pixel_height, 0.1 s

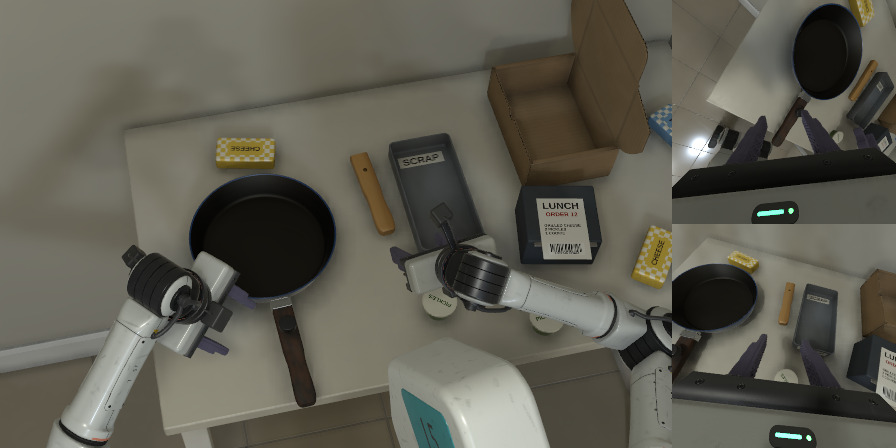R 137 1366 817, -23 75 62, 94 0 35, 62. L -140 1330 667, 25 93 26, 50 -36 79, 64. Camera 1481, 1 85 53, 100 -1 0

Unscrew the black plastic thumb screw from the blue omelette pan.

R418247115500500500500 L244319140499527515496
